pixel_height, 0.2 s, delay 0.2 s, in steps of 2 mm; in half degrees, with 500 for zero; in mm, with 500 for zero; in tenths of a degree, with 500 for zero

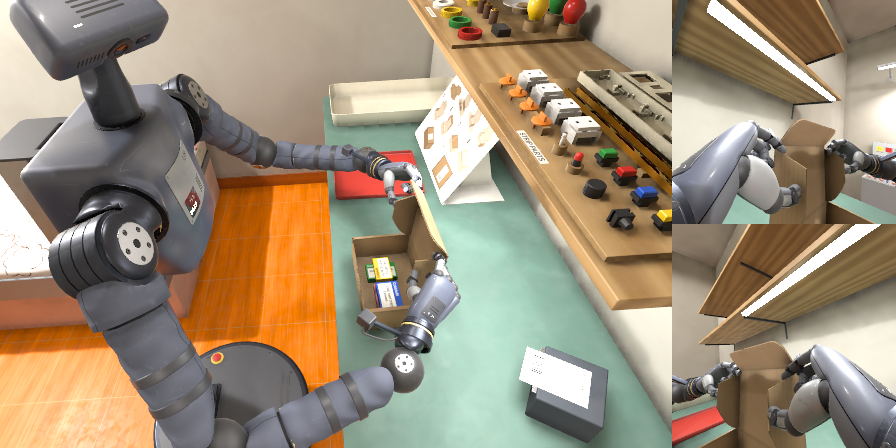R 152 628 549, 3 31 95, 70 -69 20, 25, tips 15 19 124, 15 76 125, 6 44 69, -10 41 62, -21 40 56. L 143 627 760, 10 31 -95, -71 68 15, 30, tips 15 -17 124, 16 -80 125, 6 -44 72, -10 -41 64, -21 -39 58. Base. Camera 1664, -3 68 74, 100 4 0

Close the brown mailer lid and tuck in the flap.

R424266519514512495512t500492500i500507500m500500505r500500503l500500503 L406197519487488492508t501507501i499497500m500500502r500500502l500500501 B500500500
